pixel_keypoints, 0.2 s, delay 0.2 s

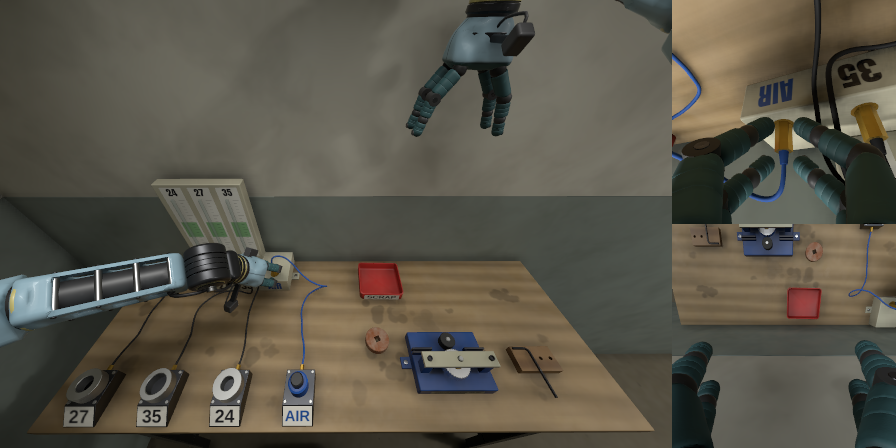R 199 -169 378, 0 76 66, -100 1 -1, 112, tips 19 -66 131, 19 66 131, -19 66 131, -19 -66 131. L -183 128 601, 19 24 95, -94 -23 24, 14, tips 19 15 131, 19 -15 131, -19 -16 131, -19 16 131. Base. Camera 579, 0 -75 -66

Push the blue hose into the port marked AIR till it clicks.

R647210499 L390573395413571420432580410t500510500i500490500m500490500r500510500 B500500500
